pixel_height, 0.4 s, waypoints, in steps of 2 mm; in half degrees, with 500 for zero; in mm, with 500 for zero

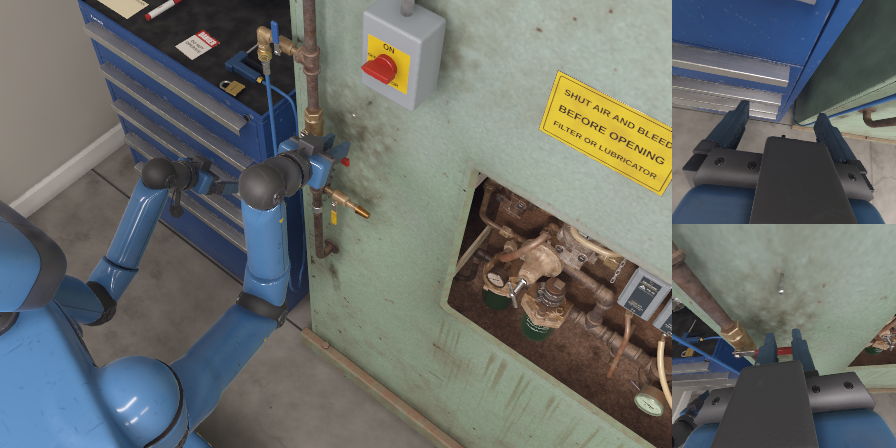R -5 1018 890, 53 41 74, 81 0 -58, 24. L -291 1396 1122, 45 71 54, 77 0 -64, 94. Camera 2218, 0 82 57, 100 0 0

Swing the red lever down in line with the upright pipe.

R337145598499501501500 L219176411
